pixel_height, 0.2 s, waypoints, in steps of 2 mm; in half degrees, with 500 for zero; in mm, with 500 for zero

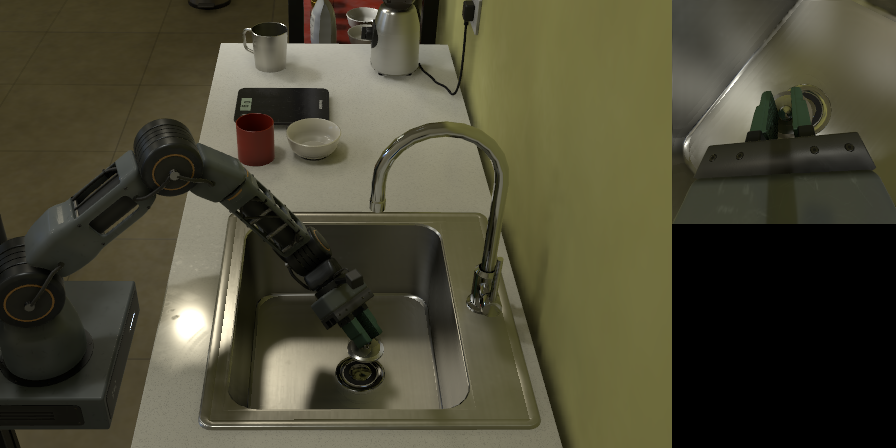R 73 1069 1084, 60 58 -56, -68 0 -73, 19. Camera 1884, 1 60 80, 100 -1 0

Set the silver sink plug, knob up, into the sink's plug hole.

R365339403500501500481
